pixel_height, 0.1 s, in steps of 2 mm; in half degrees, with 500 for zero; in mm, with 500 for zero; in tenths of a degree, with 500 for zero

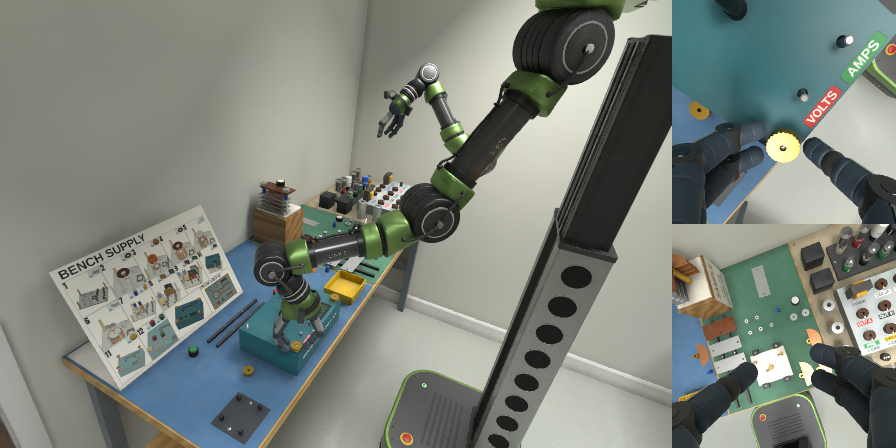R 210 313 1368, -32 93 20, 65 6 75, 42, tips 0 -30 145, 12 29 147, -12 29 146. L -34 661 646, -4 100 0, 100 4 8, 30, tips 0 24 146, 12 -23 146, -12 -23 146. Base. Camera 1556, 4 46 89, 100 -9 0

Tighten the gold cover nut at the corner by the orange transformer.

R384132621500500500499t500500500i500500500m500500500 L292341452499501508500t500500500i500500500m500500500 B500500500
